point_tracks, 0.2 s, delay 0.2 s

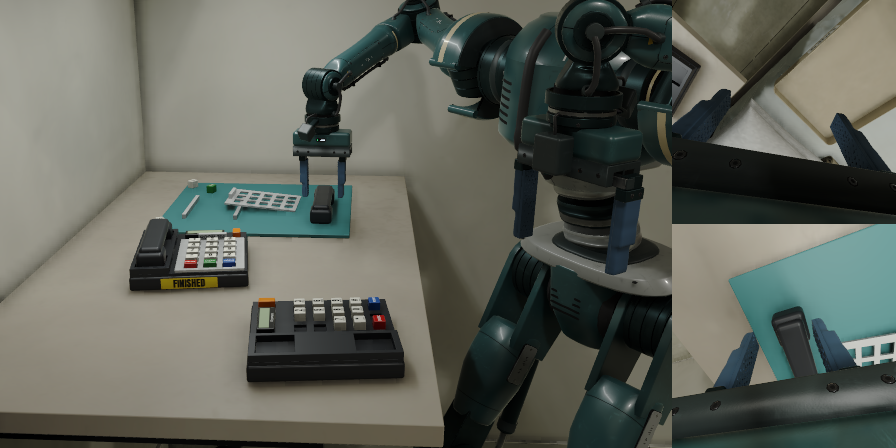R -25 -67 1527, 0 95 31, -99 -4 12, 60. L 232 18 771, -1 95 32, 53 27 -80, 110. Base. Camera 497, 1 -95 -32
0: (321.7, 129.7, 1.491)
1: (342.1, 190.1, 1.523)
2: (302.4, 188.9, 1.532)
10: (579.5, 122.8, 0.733)
11: (620.1, 261.5, 0.719)
12: (519.7, 223.5, 0.824)
base: (0.000, 0.000, 0.000)

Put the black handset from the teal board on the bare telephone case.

0: (322.1, 124.4, 1.542)
1: (342.0, 182.4, 1.578)
2: (303.4, 182.1, 1.581)
10: (579.4, 123.1, 0.733)
11: (620.0, 261.8, 0.719)
12: (519.6, 223.8, 0.824)
